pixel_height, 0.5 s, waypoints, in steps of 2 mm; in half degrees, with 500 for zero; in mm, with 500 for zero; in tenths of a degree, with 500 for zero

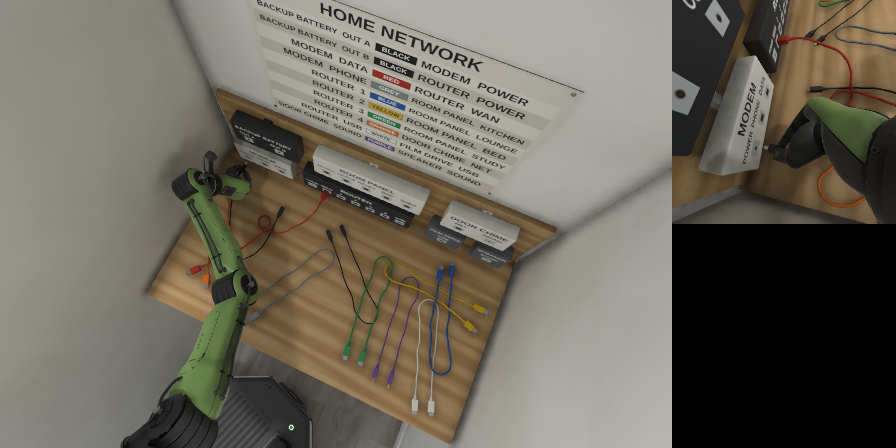R -280 1196 552, -2 65 76, 77 49 -40, 0, tips 18 35 125, 16 56 126, 7 45 62, -10 44 56. Base. Camera 2063, -1 95 31, 100 1 0

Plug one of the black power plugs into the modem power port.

R242167434495493498499t500514495i503485494r500500500 B500500500
